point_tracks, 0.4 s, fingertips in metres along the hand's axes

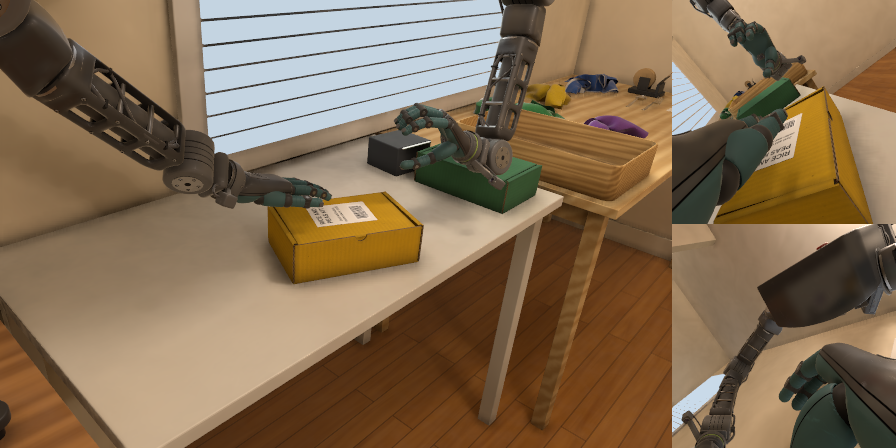R 128 -139 1006, -91 33 -24, -8 -72 -68, 62, tips 15 8 124, 21 85 126, 4 85 125, -13 86 122. L -89 14 965, 19 78 60, -74 51 -43, 28, tips 55 -104 74, 26 -143 97, 4 -152 103, -18 -144 98. Base. Camera 1271, 4 -89 -46
0: (463.5, 126.2, 1.035)
1: (406.3, 163.8, 1.034)
2: (406.4, 126.4, 0.978)
3 thumb: (0.015, 0.008, 0.124)
4 index: (0.021, 0.085, 0.126)
5 middle: (0.004, 0.085, 0.125)
6 ring: (-0.013, 0.086, 0.122)
10: (264.8, 173.2, 0.893)
11: (272.4, 238.4, 0.955)
12: (294.1, 224.0, 0.975)
13 thumb: (0.055, -0.104, 0.074)
14 index: (0.026, -0.143, 0.097)
15 middle: (0.004, -0.152, 0.103)
16 ring: (-0.018, -0.144, 0.098)
base: (0.000, 0.000, 0.000)

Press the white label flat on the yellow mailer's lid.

0: (463.4, 126.3, 1.035)
1: (406.2, 163.9, 1.034)
2: (406.3, 126.5, 0.978)
5 middle: (0.004, 0.086, 0.125)
10: (209.7, 162.0, 0.851)
11: (221.1, 231.2, 0.912)
12: (245.4, 216.0, 0.933)
15 middle: (0.004, -0.154, 0.102)
